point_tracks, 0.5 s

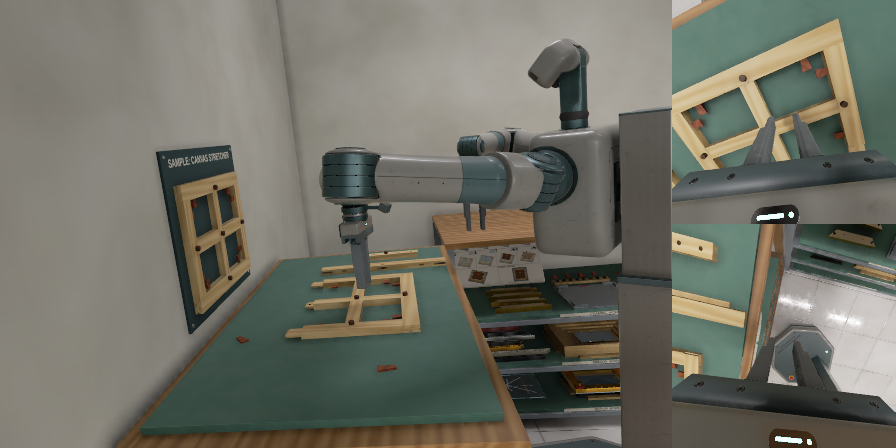R 457 8 1601, 11 98 18, 99 -10 -5, 33. L 73 150 1280, 13 98 18, -34 21 -92, 33. Base. Camera 1314, -12 -98 -17
0: (472.5, 189.2, 1.580)
1: (466.6, 226.4, 1.603)
2: (483.0, 224.7, 1.600)
10: (357.3, 235.8, 1.259)
11: (360.0, 283.7, 1.256)
12: (365.8, 277.2, 1.305)
base: (0.000, 0.000, 0.000)

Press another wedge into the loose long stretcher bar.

0: (472.4, 189.2, 1.580)
1: (466.5, 226.4, 1.603)
2: (482.9, 224.8, 1.600)
10: (297.2, 247.3, 1.207)
11: (296.2, 297.2, 1.207)
12: (310.4, 290.5, 1.247)
